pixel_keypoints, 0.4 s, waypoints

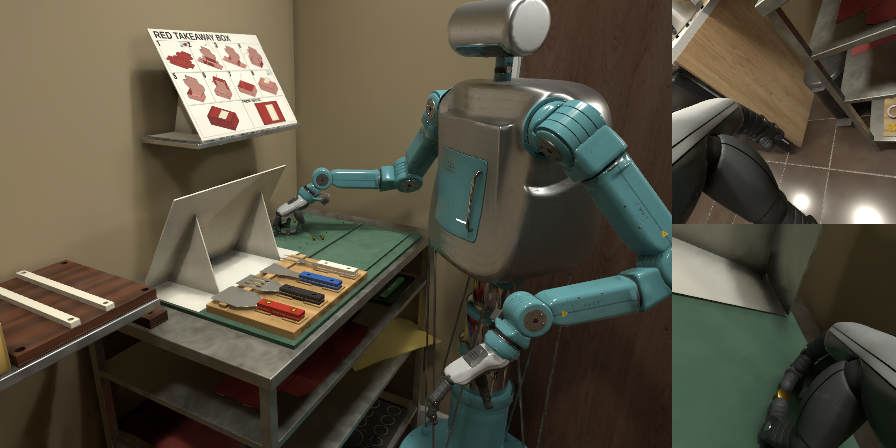R -162 39 1617, -8 95 31, -98 -2 -20, 2, tips 18 34 106, 19 57 108, 6 44 67. L 235 349 922, 0 95 32, 96 -8 25, 96, tips 15 12 123, 21 -106 124, 4 -106 125. Base. Camera 1432, 0 -95 -32

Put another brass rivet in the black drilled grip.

R453464500452516499448516501t501503499i501496498m500500498 L628692500 B500500500
